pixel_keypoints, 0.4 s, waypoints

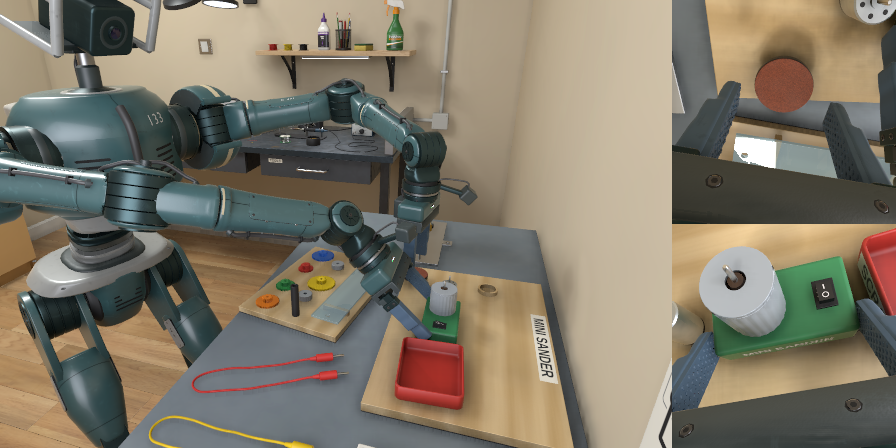R 151 148 745, 69 72 6, -30 37 -88, 103. L 154 62 864, 0 92 38, -47 34 -82, 64. Base. Camera 469, -1 -92 -39

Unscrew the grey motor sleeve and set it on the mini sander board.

R540557503592607497584664510 L591420438578526444593504440 B500500500
